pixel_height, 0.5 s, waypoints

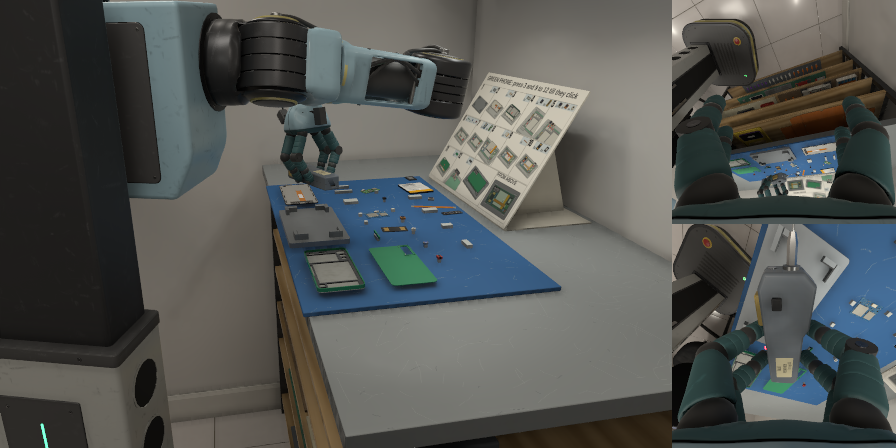R -47 281 1083, 10 99 -13, 78 1 63, 32, tips 19 -22 130, 19 26 131, -19 24 131, -19 -22 131. L -487 215 1201, 25 97 -4, 17 0 99, 112, tips 19 66 131, 19 -66 131, -19 -66 131, -19 66 131. Base. Camera 401, 0 33 94, 100 1 0

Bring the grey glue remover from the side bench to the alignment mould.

R307186094500547501485t500520492i500467485m500467484r500530485 L101130186 B500500500
